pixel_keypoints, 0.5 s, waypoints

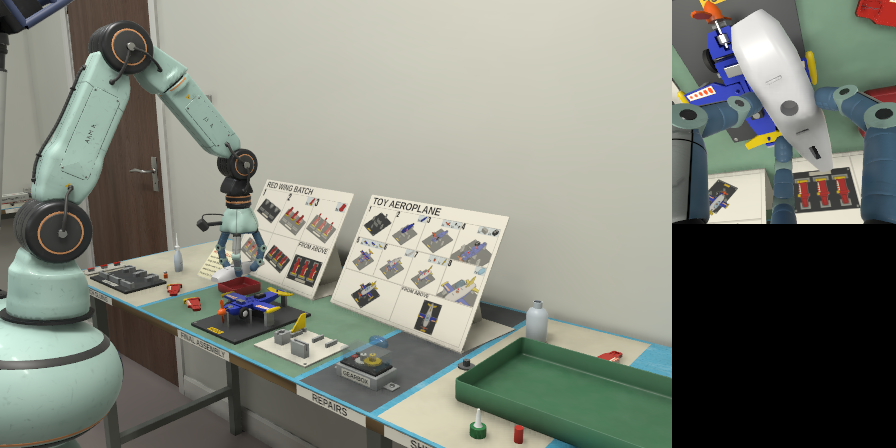R -229 105 1425, 0 98 21, -1 -21 98, 49, tips 0 -29 146, 32 18 146, -27 15 146. Base. Camera 518, -2 -98 -21

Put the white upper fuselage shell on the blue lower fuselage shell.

R418515477416595482422584472t501500500i485496496m509500497 B500500500
